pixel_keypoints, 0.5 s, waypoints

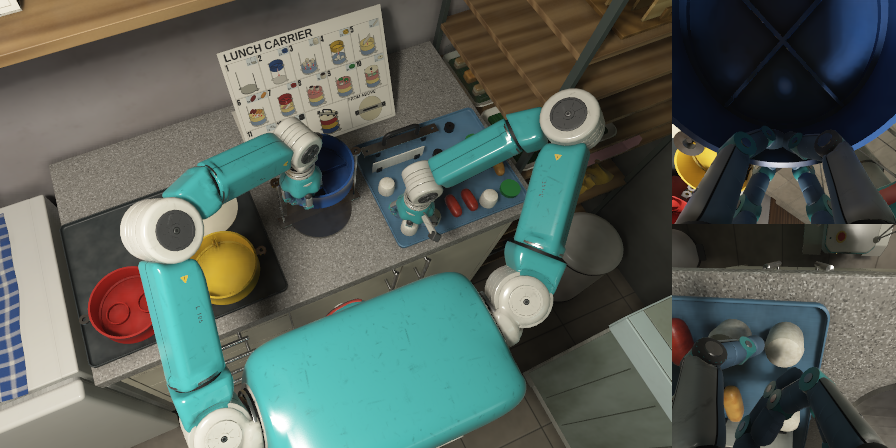R 181 -12 1219, 4 33 94, -93 -32 15, 49, tips 0 -31 123, -17 0 79, 0 31 123, 11 0 102. L -71 -54 1095, 0 42 91, 91 -37 18, 2, tips 0 7 121, 7 0 122, 0 -8 123, -8 0 123. Base. Camera 1156, 0 -44 -90

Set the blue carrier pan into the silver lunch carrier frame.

R578471526587505524559491524t500500500i500500501m500500500r503500496 L464439548471476543465480544t499474479i461498454m499541450r541498449 B500500500
